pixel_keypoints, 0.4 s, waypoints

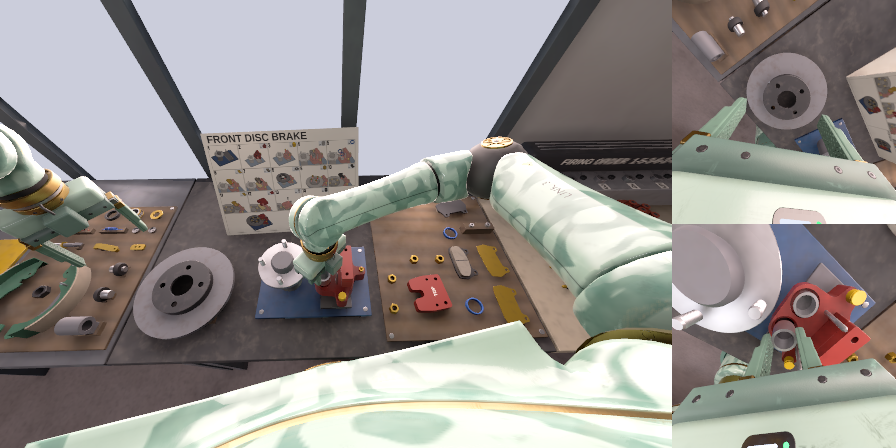R -31 118 534, 0 59 80, 63 -63 47, 32. L -438 34 434, 0 59 81, 69 -59 43, 100. Base. Head -12 54. Camera 595, 0 -59 -81

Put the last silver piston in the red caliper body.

R484541537484581545489573516 L210462500 B500500500
